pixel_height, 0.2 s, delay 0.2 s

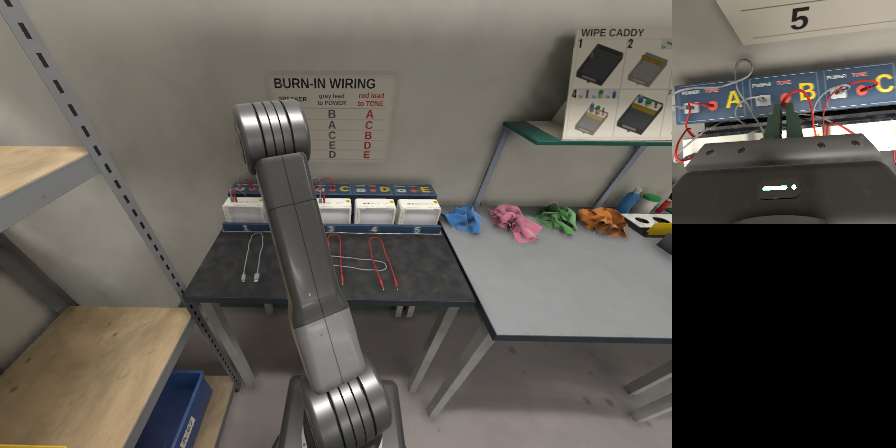R -179 425 845, 3 85 53, 100 -1 -4, 6. Base. Head 3 38. Camera 623, 0 62 79, 100 0 0

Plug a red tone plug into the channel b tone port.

R289180154511497501494 B500500500
